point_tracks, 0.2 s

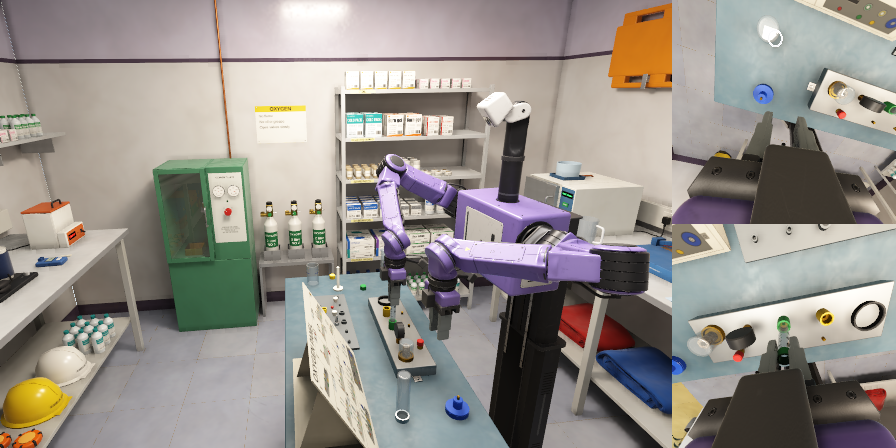R 189 247 1298, 1 95 32, -12 -32 94, 17. L 261 269 1008, 2 95 31, -24 -30 92, 32. Base. Camera 792, -1 -95 -32
0: (393.9, 265.0, 1.259)
1: (394.2, 301.4, 1.280)
2: (391.3, 295.8, 1.315)
10: (441.1, 286.6, 0.970)
11: (433.1, 323.6, 1.032)
12: (443.0, 334.9, 0.983)
base: (0.000, 0.000, 0.000)

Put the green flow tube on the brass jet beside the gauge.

0: (393.8, 267.1, 1.262)
1: (393.4, 302.0, 1.291)
2: (391.8, 299.0, 1.309)
10: (441.0, 286.6, 0.970)
11: (433.1, 323.6, 1.032)
12: (442.9, 334.9, 0.983)
